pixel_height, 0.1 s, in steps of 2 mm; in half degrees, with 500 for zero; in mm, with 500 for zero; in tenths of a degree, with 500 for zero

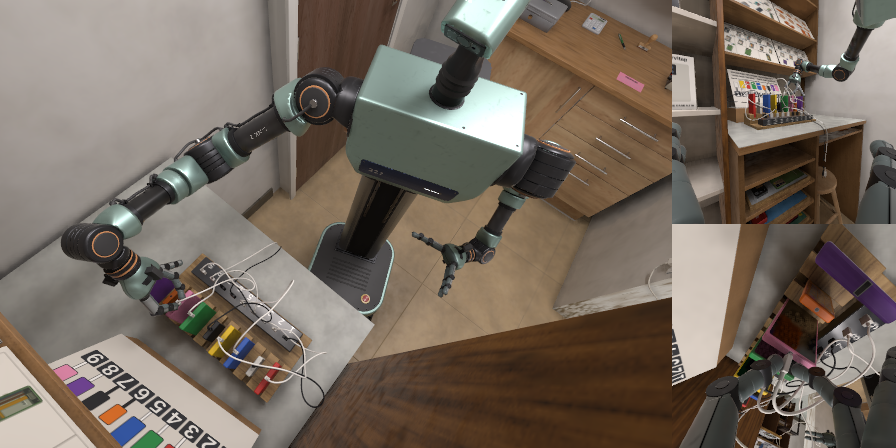R -286 792 155, 36 90 -26, 0 28 96, 52, tips 0 -9 145, 12 104 128, -12 15 146. L 387 901 314, -94 -20 -28, -29 5 95, 126, tips 0 96 132, 12 -103 128, -12 -103 128. Base. Camera 1848, 11 90 43, 99 -12 0

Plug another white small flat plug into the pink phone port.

R173301528500500500493t500502500i500500500m500489498 L424261474500500500500t500500500i500500500m500500500 B500500500
